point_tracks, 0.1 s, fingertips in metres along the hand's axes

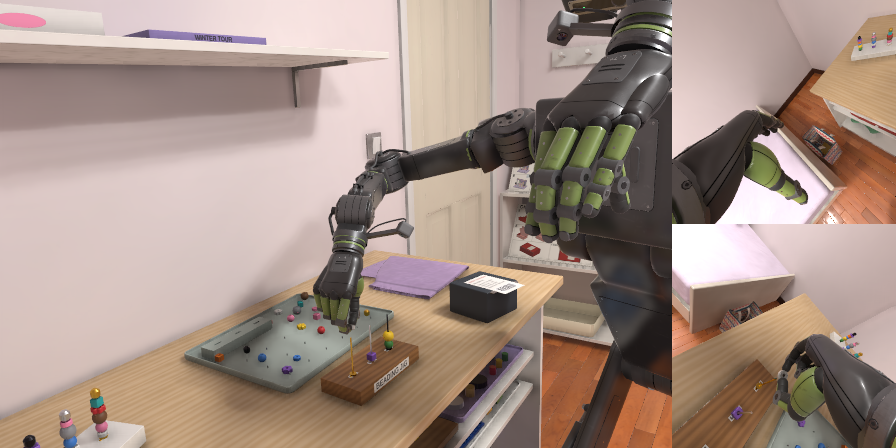R 23 191 936, 5 98 20, -36 20 -91, 4, tips 18 33 106, 19 59 108, 7 45 65, -10 42 58, -22 41 52. L 220 -11 468, 7 97 22, 84 -18 51, 96, tips 15 12 123, 21 -106 124, 4 -106 125, -13 -107 122, -28 -104 102. Base. Camera 511, -7 -97 -22
0: (344.5, 265.2, 0.912)
1: (350.0, 327.4, 0.946)
2: (345.5, 332.5, 0.925)
3 thumb: (0.018, 0.033, 0.106)
4 index: (0.019, 0.059, 0.108)
5 middle: (0.007, 0.045, 0.065)
6 ring: (-0.010, 0.042, 0.058)
7 little: (-0.022, 0.041, 0.052)
10: (586.3, 70.9, 0.441)
11: (618.7, 200.3, 0.497)
12: (539.5, 221.9, 0.438)
13 thumb: (0.015, 0.012, 0.123)
14 index: (0.021, -0.106, 0.124)
15 middle: (0.004, -0.106, 0.125)
16 ring: (-0.013, -0.107, 0.122)
17 little: (-0.028, -0.104, 0.102)
base: (0.000, 0.000, 0.000)

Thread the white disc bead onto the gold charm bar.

0: (345.6, 268.9, 0.905)
1: (349.5, 329.5, 0.946)
2: (345.8, 334.5, 0.928)
3 thumb: (0.017, 0.035, 0.105)
4 index: (0.019, 0.055, 0.106)
6 ring: (-0.010, 0.042, 0.057)
7 little: (-0.021, 0.041, 0.053)
10: (586.6, 71.2, 0.441)
11: (618.8, 200.7, 0.497)
12: (539.6, 222.2, 0.438)
